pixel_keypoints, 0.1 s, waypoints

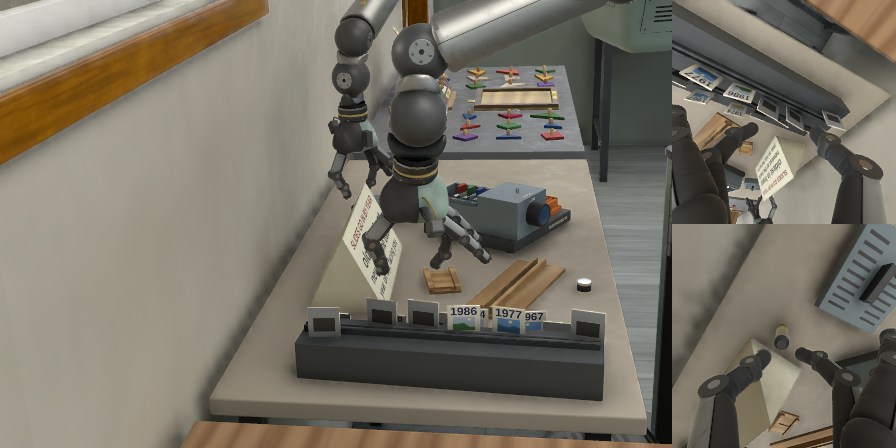R 43 -72 1962, 6 94 34, 83 -23 50, 27, tips 0 -24 144, 23 101 130, 0 21 146, -23 101 130. L 104 53 1339, 0 81 58, -98 11 -15, 59, tips 0 39 145, 23 -102 129, 0 -37 146, -23 -102 129. Base. Camera 702, -6 -94 -34

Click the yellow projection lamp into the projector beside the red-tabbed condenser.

R517381505509469504531461505t500498501i500501499m500504501r500501499 L575450500545561500599551500t500500500i500500500m500501500r500500500 B500500500
